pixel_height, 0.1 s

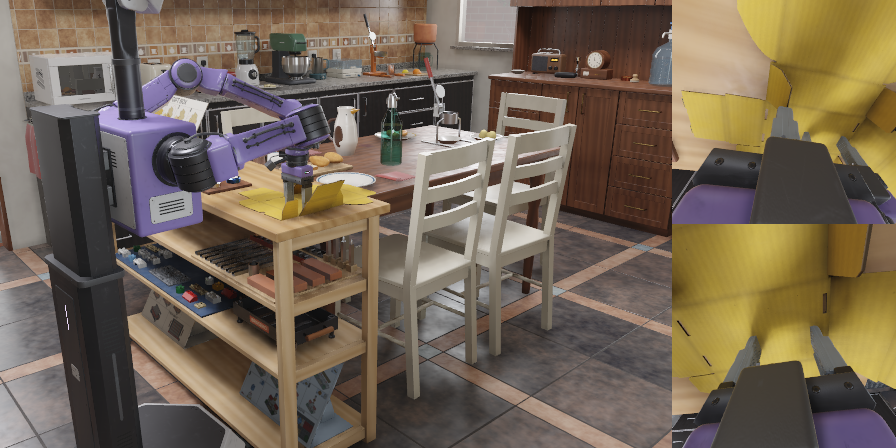R -117 556 1860, 0 100 0, 67 0 -74, 72. L -132 514 1984, 3 100 -3, 67 -4 -74, 0. Base. Camera 571, 0 32 95, 100 1 0

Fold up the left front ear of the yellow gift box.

R297205008500500500501 L276179061500500501501
